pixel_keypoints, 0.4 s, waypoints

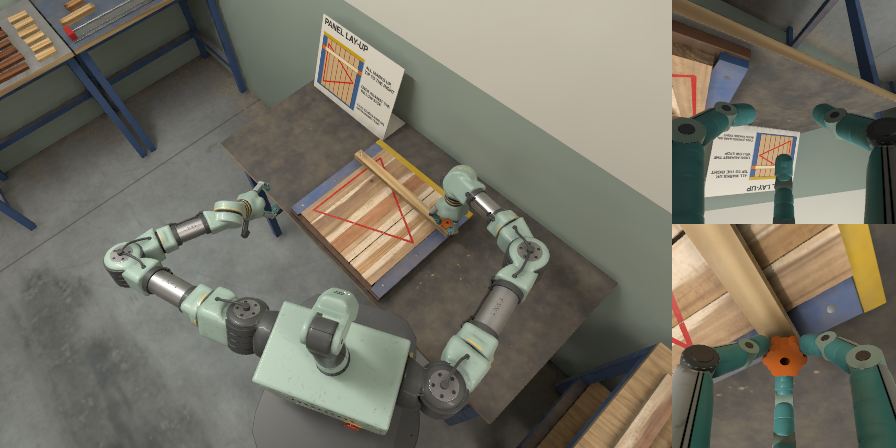R 356 -3 1366, 8 47 88, 95 24 -22, 30, tips 0 -23 146, 20 11 146, -19 11 146. L -233 -79 1400, 28 -23 93, -91 25 33, 58, tips 0 37 146, 32 -18 146, -31 -18 146. Base. Camera 2163, -8 -47 -88

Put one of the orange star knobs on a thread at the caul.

R614469499597492502621501497t500486500i512508500m488507500 L412473500418468501440457499t500500500i500500501m500500500 B500500500
